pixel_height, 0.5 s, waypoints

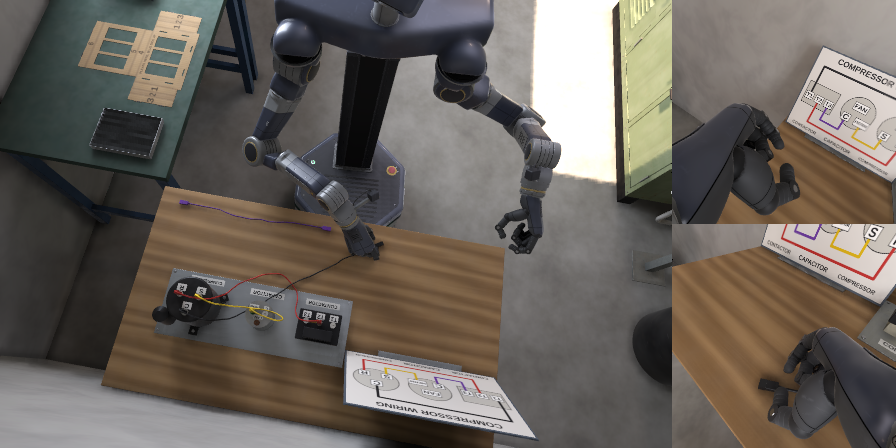R 182 1337 389, 46 88 12, 26 0 -97, 9, tips 18 30 106, 18 64 108, 6 44 74, -10 40 66, -21 39 59. L 475 1097 325, -62 64 -45, -59 -1 80, 9, tips 17 -29 107, 18 -64 107, 7 -43 74, -10 -40 66, -21 -39 59. Base. Camera 1360, 5 95 32, 100 -5 0

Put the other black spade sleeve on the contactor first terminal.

R376243016500492500503t500498500i500502500m500500500r500500499l501500499 L503243264500500500501t500500500i500500500m500500500r500500500l501500500 B500500500
